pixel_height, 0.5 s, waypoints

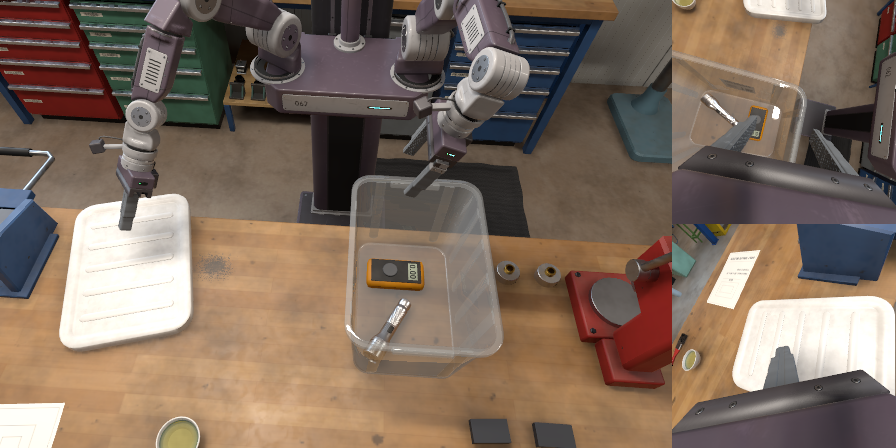R -461 846 574, -33 80 -51, -56 27 78, 0. L 162 664 587, -34 94 10, 6 -8 99, 91. Camera 993, 2 82 57, 100 -2 0

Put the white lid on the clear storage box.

R124249073517490528500 L411169329500500500500
